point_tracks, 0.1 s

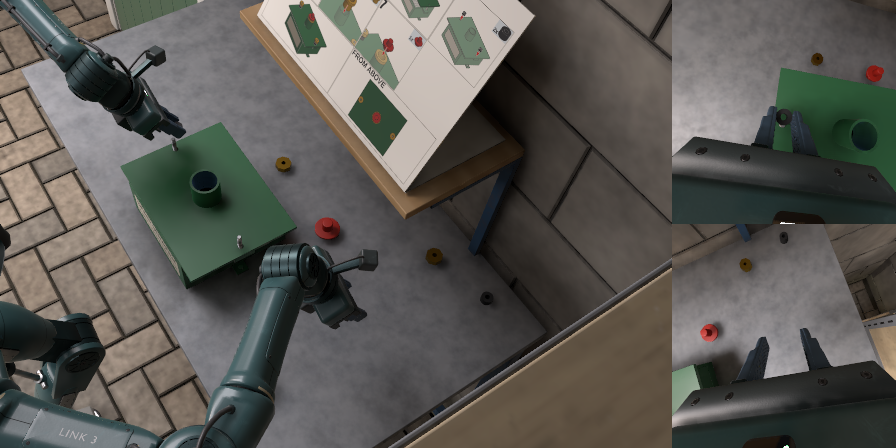R 23 119 1140, 40 30 87, 43 78 -46, 45. L -289 -176 1305, 41 24 88, 50 74 -44, 21. Base. Camera 1173, 6 -53 -84
0: (317.6, 282.0, 1.036)
1: (340.8, 282.5, 1.155)
2: (358.9, 316.5, 1.125)
10: (128.8, 98.3, 1.199)
11: (177.9, 132.5, 1.296)
12: (168.7, 116.8, 1.314)
base: (0.000, 0.000, 0.000)

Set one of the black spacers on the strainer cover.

0: (317.6, 282.1, 1.036)
1: (340.8, 282.6, 1.155)
2: (358.9, 316.6, 1.125)
10: (126.4, 100.6, 1.198)
11: (175.1, 133.6, 1.296)
12: (167.2, 120.0, 1.311)
